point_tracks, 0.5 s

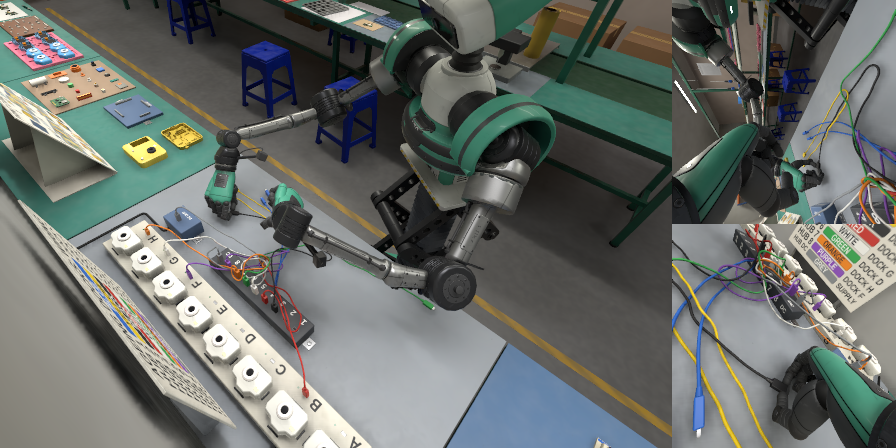R -314 -28 1077, -5 67 74, -17 72 -67, 3, tips 17 33 107, 18 58 108, 7 44 74, -10 40 66, -21 39 60. L -155 -23 860, -69 15 71, -47 65 -60, 13, tips 18 -27 107, 17 -67 108, 6 -43 74, -10 -40 66, -22 -39 59. Base. Camera 796, 6 -67 -74
0: (222.8, 183.3, 0.989)
1: (231.2, 210.9, 1.085)
2: (228.4, 216.3, 1.070)
3: (0.017, 0.033, 0.107)
4: (0.018, 0.058, 0.108)
5: (0.007, 0.044, 0.074)
6: (-0.010, 0.040, 0.066)
7: (-0.021, 0.039, 0.060)
10: (301.5, 204.0, 0.775)
11: (266.0, 217.7, 0.850)
12: (274.0, 209.0, 0.870)
13: (0.018, -0.027, 0.107)
14: (0.017, -0.067, 0.108)
15: (0.006, -0.043, 0.074)
16: (-0.010, -0.040, 0.066)
17: (-0.022, -0.039, 0.059)
base: (0.000, 0.000, 0.000)

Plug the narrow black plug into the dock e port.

0: (223.2, 184.1, 0.993)
1: (231.6, 211.8, 1.089)
2: (229.1, 216.5, 1.075)
3: (0.018, 0.039, 0.104)
4: (0.019, 0.054, 0.105)
5: (0.007, 0.044, 0.069)
6: (-0.010, 0.040, 0.061)
7: (-0.020, 0.040, 0.055)
10: (301.2, 204.0, 0.775)
11: (265.8, 217.7, 0.850)
12: (273.8, 208.9, 0.870)
16: (-0.010, -0.041, 0.066)
17: (-0.021, -0.040, 0.058)
